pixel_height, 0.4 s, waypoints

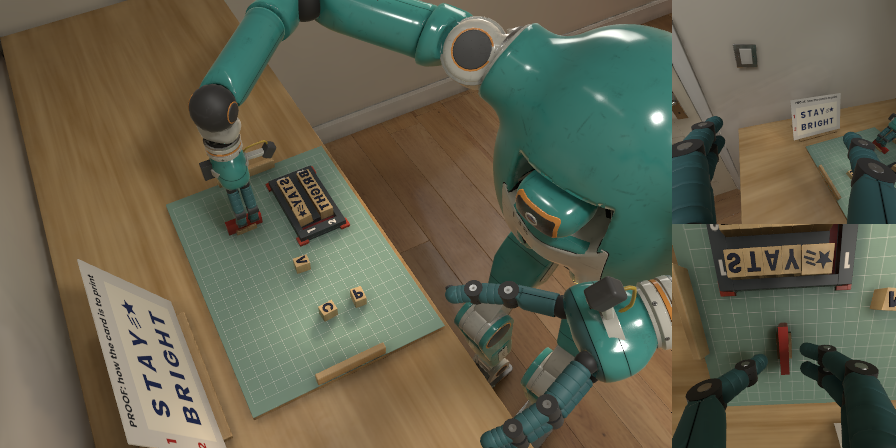R -216 835 704, 0 100 0, 44 0 -90, 35, tips 0 -27 146, 12 25 147, -12 26 146. L 105 522 245, -93 35 -10, -10 0 99, 126, tips 0 75 145, 12 -74 147, -12 -74 147. Base. Camera 904, -4 78 62, 100 5 0

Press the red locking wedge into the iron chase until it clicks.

R241213051499500501473t500515500i500485500m500488501
